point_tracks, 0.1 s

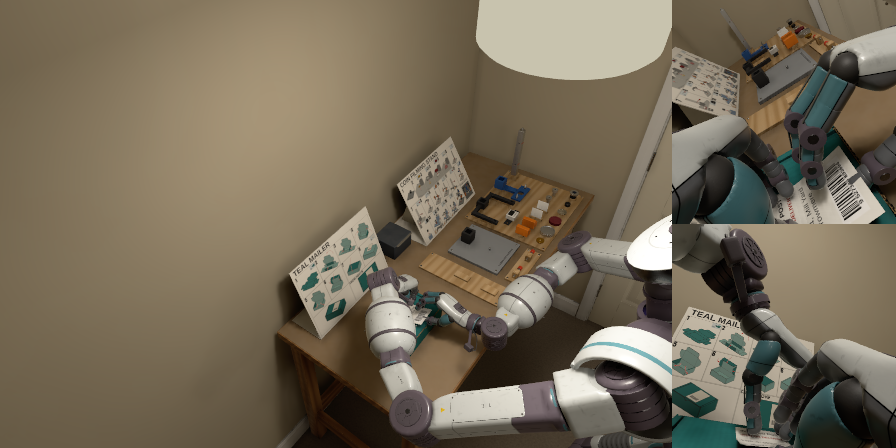R 302 304 1737, -64 27 72, -37 -93 2, 24, tips 20 33 153, 30 78 154, 5 77 154. L 248 286 1783, 7 74 67, -57 58 -58, 25, tips 21 -35 153, 29 -81 154, 6 -80 155. Base. Camera 1493, -8 -74 -66
0: (450.1, 305.9, 1.651)
1: (424.6, 316.9, 1.737)
2: (419.9, 305.1, 1.738)
3: (0.020, 0.033, 0.153)
4: (0.030, 0.078, 0.154)
5: (0.005, 0.077, 0.154)
10: (405.6, 281.4, 1.702)
11: (401.8, 308.0, 1.770)
12: (408.0, 299.5, 1.796)
13: (0.021, -0.035, 0.153)
14: (0.029, -0.081, 0.154)
15: (0.006, -0.080, 0.155)
base: (0.000, 0.000, 0.000)

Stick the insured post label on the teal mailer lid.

0: (449.8, 306.1, 1.651)
1: (424.6, 317.7, 1.737)
2: (419.3, 304.7, 1.738)
3: (0.021, 0.028, 0.153)
4: (0.030, 0.077, 0.154)
5: (0.005, 0.078, 0.154)
10: (405.2, 282.8, 1.706)
11: (401.7, 309.3, 1.774)
12: (407.7, 300.9, 1.799)
13: (0.021, -0.037, 0.153)
15: (0.006, -0.082, 0.155)
